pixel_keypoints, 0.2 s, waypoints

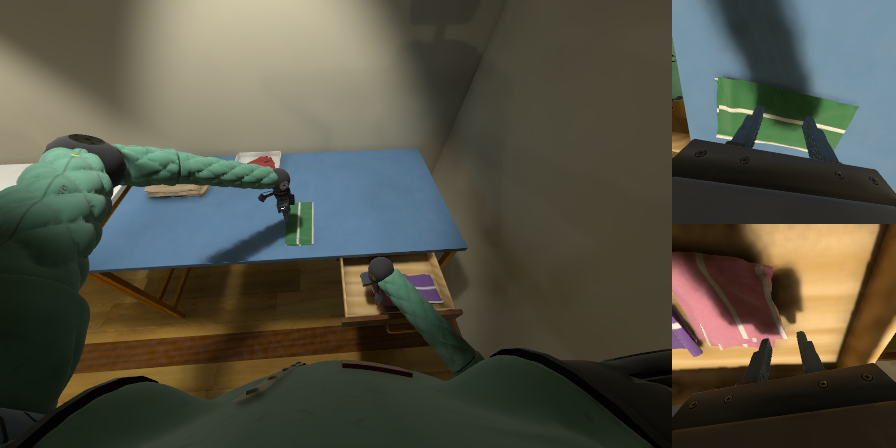R 154 250 965, -1 44 90, -97 20 -11, 36. L -223 -45 1034, 0 61 79, -7 -79 61, 55. Base. Camera 1669, 0 -61 -79

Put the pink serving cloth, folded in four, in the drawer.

R538576512 L446456500 B500500500
